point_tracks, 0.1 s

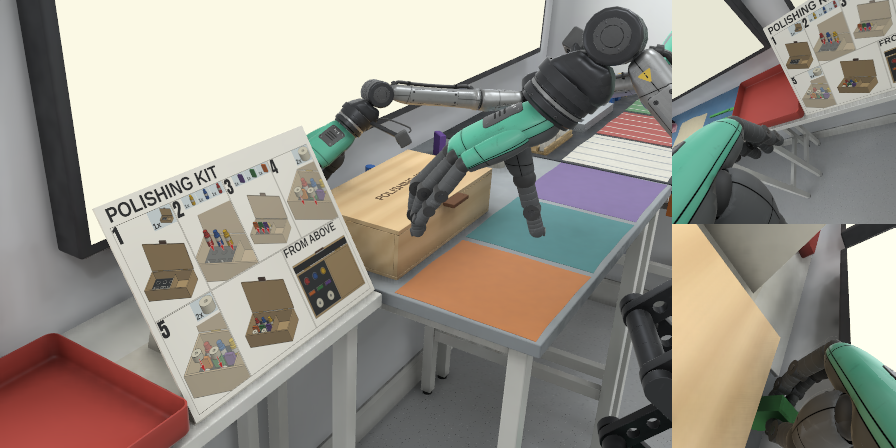R -50 -65 1439, -35 72 60, -65 28 -71, 11, tips 15 33 124, 24 58 126, 7 59 125, -10 43 56, -22 41 51. L 146 -2 776, 0 91 42, 98 8 -17, 96, tips 15 12 123, 21 -106 124, 4 -106 125, -13 -107 122, -28 -104 102. Base. Camera 1439, 0 -91 -42
0: (330.8, 140.0, 1.366)
1: (314.4, 187.2, 1.450)
2: (303.4, 191.2, 1.428)
3: (0.015, 0.033, 0.124)
4: (0.024, 0.058, 0.126)
5: (0.007, 0.059, 0.125)
6: (-0.010, 0.043, 0.056)
7: (-0.022, 0.041, 0.051)
10: (487.3, 107.4, 0.726)
11: (535.0, 225.2, 0.766)
12: (420.7, 216.2, 0.786)
13: (0.015, 0.012, 0.123)
14: (0.021, -0.106, 0.124)
15: (0.004, -0.106, 0.125)
16: (-0.013, -0.107, 0.122)
17: (-0.028, -0.104, 0.102)
base: (0.000, 0.000, 0.000)

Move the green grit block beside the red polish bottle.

0: (331.8, 124.4, 1.353)
1: (313.3, 173.7, 1.432)
2: (306.1, 176.1, 1.418)
3: (0.016, 0.049, 0.119)
4: (0.022, 0.050, 0.123)
5: (0.006, 0.052, 0.123)
6: (-0.010, 0.043, 0.055)
7: (-0.021, 0.041, 0.051)
10: (487.4, 107.3, 0.726)
11: (535.1, 225.1, 0.766)
12: (420.8, 216.1, 0.786)
